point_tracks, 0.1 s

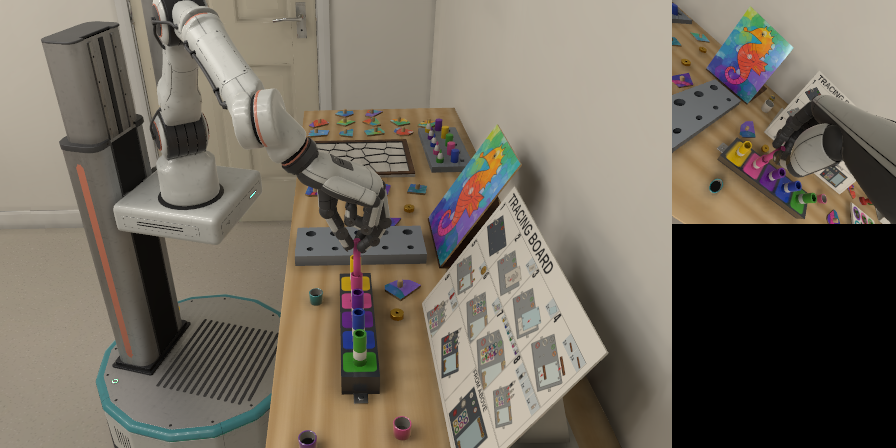R 34 28 1083, 8 85 51, 99 -14 8, 1, tips 22 55 176, 34 77 178, 9 78 178, -14 61 79, -31 60 73. Base. Camera 766, -2 -86 -52
0: (349.3, 179.6, 1.022)
1: (348.3, 239.6, 1.083)
2: (359.8, 237.9, 1.084)
3: (0.022, 0.055, 0.176)
4: (0.034, 0.077, 0.178)
5: (0.009, 0.078, 0.178)
6: (-0.014, 0.061, 0.079)
7: (-0.031, 0.060, 0.073)
base: (0.000, 0.000, 0.000)

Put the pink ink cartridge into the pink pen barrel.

0: (349.5, 182.2, 1.024)
1: (348.8, 241.9, 1.085)
2: (359.6, 240.3, 1.087)
3: (0.022, 0.065, 0.173)
4: (0.033, 0.073, 0.177)
5: (0.009, 0.073, 0.175)
